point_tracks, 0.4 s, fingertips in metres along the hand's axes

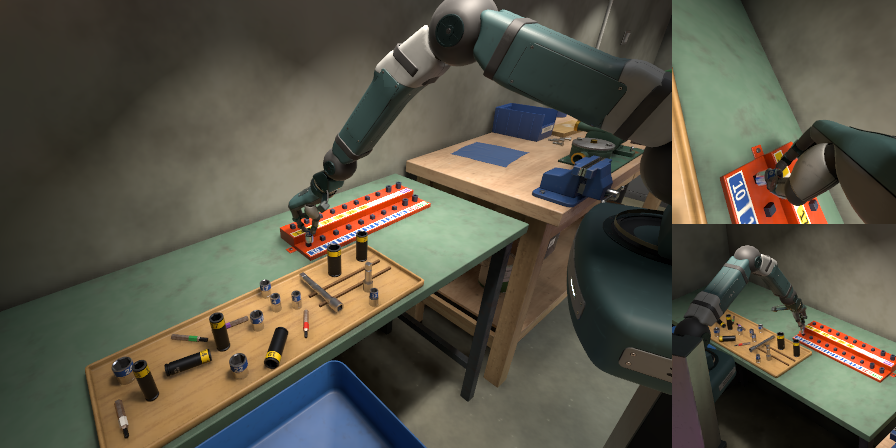R -75 12 966, 11 77 62, -89 -20 41, 4, tips 16 32 124, 16 59 126, 7 45 63. Base. Camera 554, -3 -87 -49
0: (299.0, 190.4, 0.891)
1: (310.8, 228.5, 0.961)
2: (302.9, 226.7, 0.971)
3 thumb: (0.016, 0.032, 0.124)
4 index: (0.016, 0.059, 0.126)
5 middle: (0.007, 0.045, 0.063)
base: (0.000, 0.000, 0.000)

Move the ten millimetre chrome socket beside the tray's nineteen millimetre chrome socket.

0: (301.7, 196.7, 0.878)
1: (313.3, 233.4, 0.953)
2: (306.6, 232.1, 0.960)
3 thumb: (0.017, 0.039, 0.123)
4 index: (0.017, 0.053, 0.124)
5 middle: (0.007, 0.045, 0.064)
